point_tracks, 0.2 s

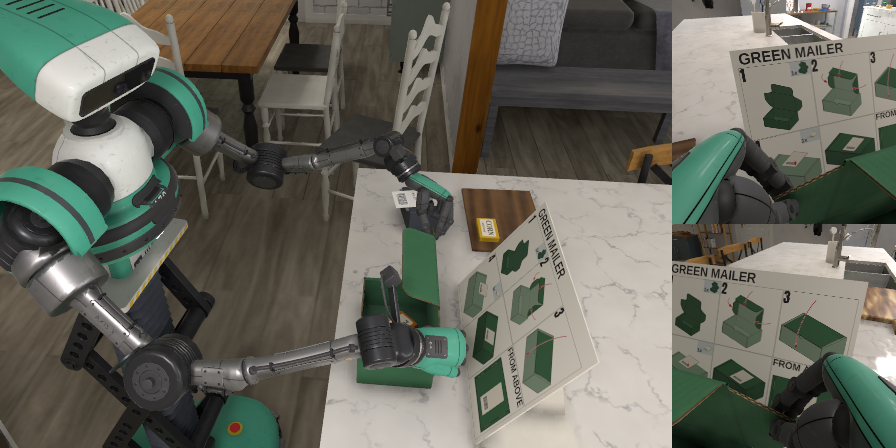R 181 211 985, 10 28 95, 99 1 -11, 0, tips 15 41 124, 23 53 126, 6 53 125, -10 42 56, -22 41 51. L 215 21 1232, -3 100 5, -99 -3 10, 0, tips 14 -38 124, 18 -51 125, 4 -51 124, -10 -41 57, -22 -42 52. Base. Camera 961, 0 -79 -62
0: (444.4, 337.5, 0.870)
1: (432.8, 343.5, 0.986)
2: (444.4, 343.9, 0.984)
3: (0.015, 0.041, 0.124)
4: (0.023, 0.053, 0.126)
5: (0.006, 0.053, 0.125)
6: (-0.010, 0.042, 0.056)
7: (-0.022, 0.041, 0.051)
10: (434.9, 177.6, 1.226)
11: (428.3, 232.4, 1.233)
12: (437.5, 232.7, 1.231)
13: (0.014, -0.038, 0.124)
14: (0.018, -0.051, 0.125)
15: (0.004, -0.051, 0.124)
16: (-0.010, -0.041, 0.057)
17: (-0.022, -0.042, 0.052)
base: (0.000, 0.000, 0.000)

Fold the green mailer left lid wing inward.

0: (436.3, 337.3, 0.872)
1: (429.2, 342.7, 0.988)
2: (440.8, 344.0, 0.984)
3: (0.019, 0.068, 0.111)
4: (0.020, 0.038, 0.119)
5: (0.006, 0.042, 0.118)
6: (-0.011, 0.042, 0.056)
7: (-0.021, 0.041, 0.051)
10: (429.2, 177.6, 1.227)
11: (425.9, 232.6, 1.233)
12: (435.1, 232.3, 1.233)
13: (0.019, -0.066, 0.111)
14: (0.019, -0.036, 0.119)
15: (0.006, -0.041, 0.119)
16: (-0.011, -0.042, 0.056)
17: (-0.022, -0.042, 0.051)
